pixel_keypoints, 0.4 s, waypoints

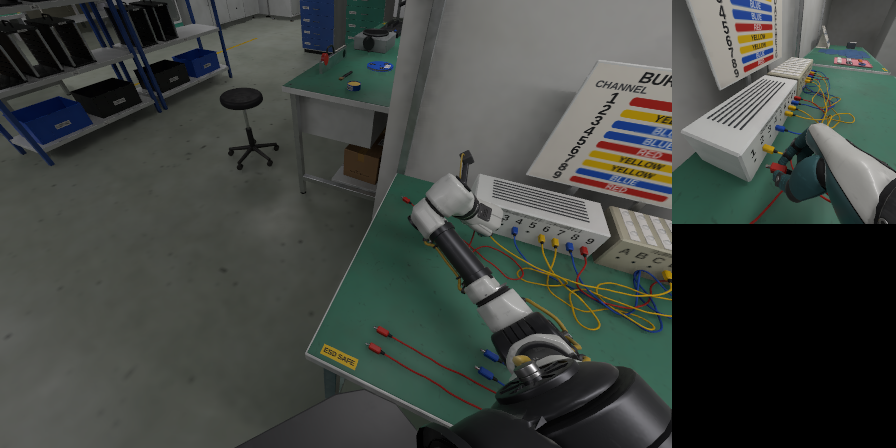R 379 -13 743, 19 18 96, 94 26 -23, 0, tips 16 36 123, 16 58 124, 7 45 63, -11 43 56, -22 42 51. Base. Head -25 44. Camera 1435, 2 -69 -73

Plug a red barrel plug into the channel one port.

R651485559637498548642500550t501511496i502488495m500500500r500500500l500500499 B500500500 E501500
